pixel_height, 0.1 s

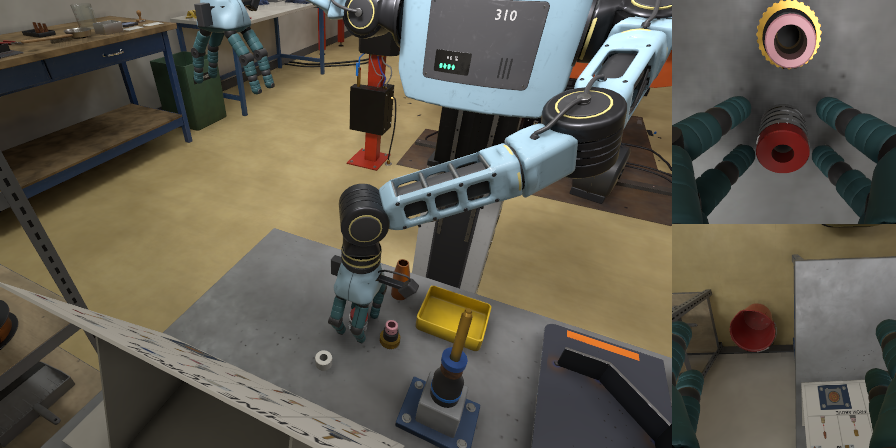R -185 207 725, 0 100 0, 88 0 -48, 112, tips 19 -66 131, 19 66 131, -19 66 131, -19 -66 131. L 36 535 450, 0 100 0, -46 0 -89, 40, tips 18 28 131, 19 -28 131, -19 -28 131, -19 28 131. Base. Camera 554, 0 59 81, 100 0 0

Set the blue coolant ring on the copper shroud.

R232077347500500500500t500500500i500500500m500500500r500500500 L358318021500500500498t500499500i500501500m500501500r500499500 B500500500
